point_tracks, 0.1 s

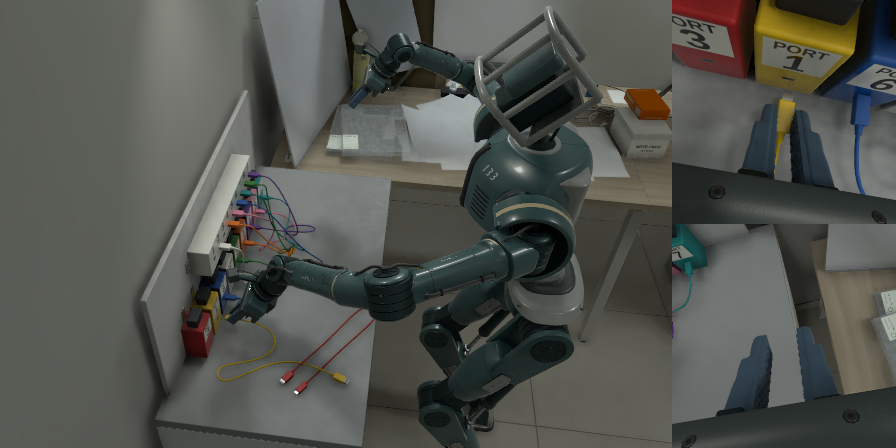R 52 -352 1812, -58 56 59, 13 -65 75, 22. L -237 213 1478, -61 54 57, 13 -64 75, 12. Base. Camera 1175, 2 -76 -65
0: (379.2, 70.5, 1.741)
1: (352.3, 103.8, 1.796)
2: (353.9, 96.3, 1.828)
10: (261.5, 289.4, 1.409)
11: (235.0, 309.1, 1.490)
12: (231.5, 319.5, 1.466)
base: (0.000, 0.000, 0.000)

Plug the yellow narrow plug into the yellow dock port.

0: (379.2, 70.6, 1.741)
1: (352.3, 103.8, 1.797)
2: (353.9, 96.4, 1.828)
10: (260.9, 289.3, 1.409)
11: (233.7, 311.0, 1.485)
12: (231.6, 317.4, 1.470)
